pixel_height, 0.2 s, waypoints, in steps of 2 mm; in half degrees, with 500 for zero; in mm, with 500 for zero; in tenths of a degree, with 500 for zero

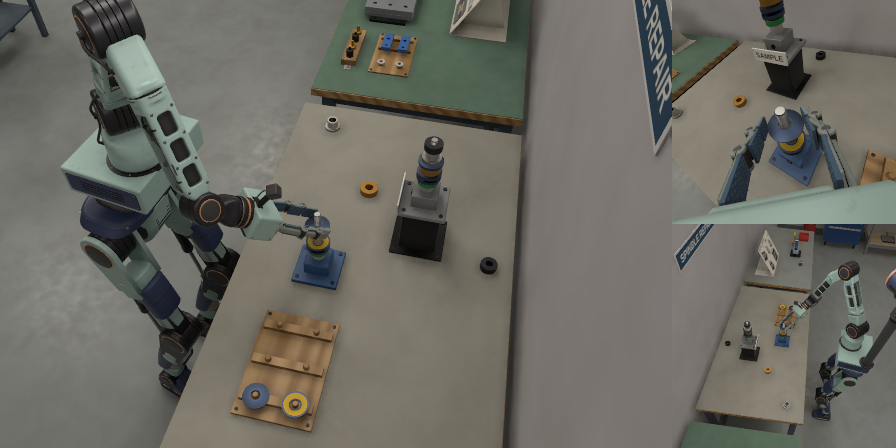R -48 1023 854, 73 58 35, 44 -1 -90, 55. Base. Camera 2061, 0 77 64, 100 0 0

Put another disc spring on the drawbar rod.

R314234497500501500490 B500500500
